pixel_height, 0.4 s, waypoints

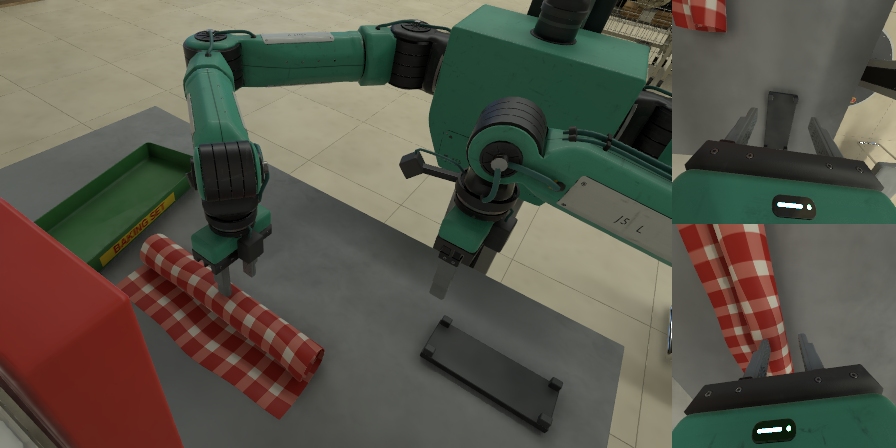R -102 533 438, 0 100 0, 59 -1 80, 42. L 205 425 389, 2 100 2, 59 -3 81, 76. Camera 596, 7 67 74, 99 -10 0

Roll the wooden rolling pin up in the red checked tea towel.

R208303056500500500499 L452269170
